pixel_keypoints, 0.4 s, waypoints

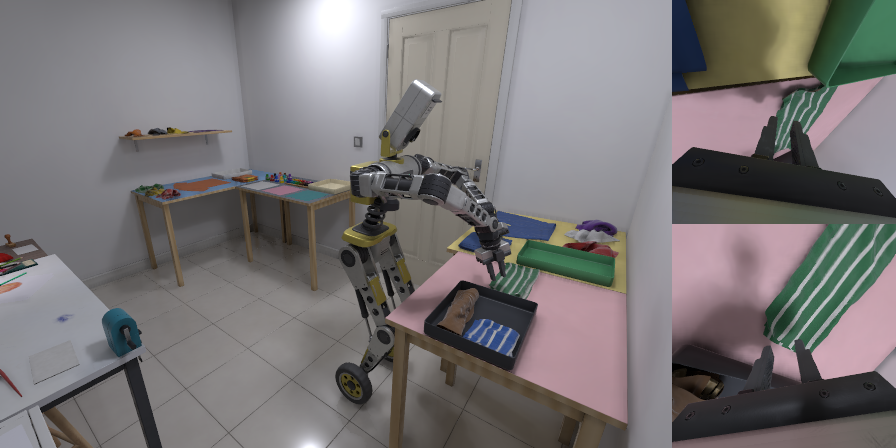R 601 190 1214, 33 91 26, 93 -35 7, 30. L 717 124 1422, 16 92 -36, 62 -38 -69, 20. Base. Camera 1429, -2 -94 -34

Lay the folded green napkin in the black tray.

R667538482662587480672576502 L654503500 B500500500
